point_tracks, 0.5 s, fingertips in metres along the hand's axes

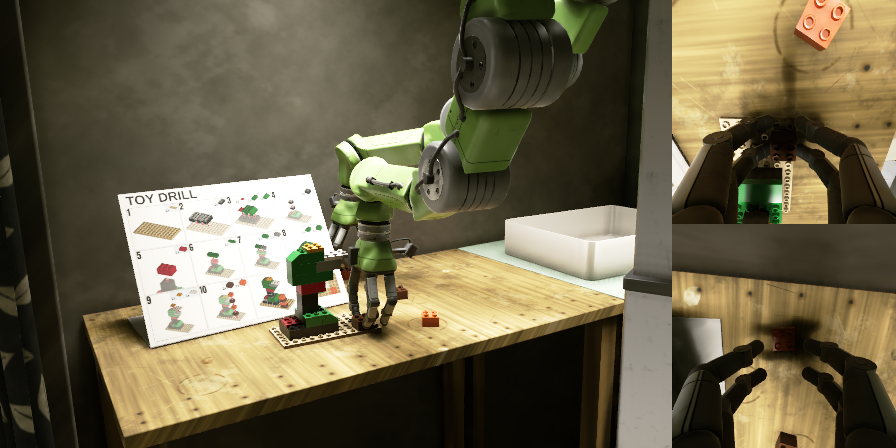R 34 83 1468, -4 96 29, 82 -13 55, 43, tips 19 -30 146, 18 29 147, -18 29 147, -18 -29 147. L 66 173 1149, -3 99 17, 38 17 -91, 21, tips 18 19 146, 18 -19 146, -18 -21 147, -18 20 147. Base. Camera 427, -4 -98 -20
0: (351.2, 209.5, 1.433)
1: (338.2, 259.7, 1.450)
2: (359.4, 255.4, 1.485)
3 thumb: (0.019, -0.030, 0.146)
4 index: (0.018, 0.029, 0.147)
5 middle: (-0.018, 0.029, 0.147)
6 ring: (-0.018, -0.029, 0.147)
10: (372.2, 252.8, 1.128)
11: (374.6, 318.4, 1.130)
12: (365.2, 311.8, 1.167)
13 thumb: (0.018, 0.019, 0.146)
14 index: (0.018, -0.019, 0.146)
15 middle: (-0.018, -0.021, 0.147)
16 ring: (-0.018, 0.020, 0.147)
base: (0.000, 0.000, 0.000)

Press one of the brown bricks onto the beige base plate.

0: (351.5, 216.5, 1.437)
1: (338.5, 266.6, 1.454)
2: (359.8, 262.1, 1.489)
4 index: (0.018, 0.030, 0.147)
10: (372.1, 254.0, 1.129)
11: (374.8, 319.7, 1.130)
12: (365.3, 313.0, 1.168)
13 thumb: (0.018, 0.019, 0.147)
14 index: (0.018, -0.019, 0.147)
15 middle: (-0.018, 0.007, 0.135)
16 ring: (-0.018, -0.009, 0.134)
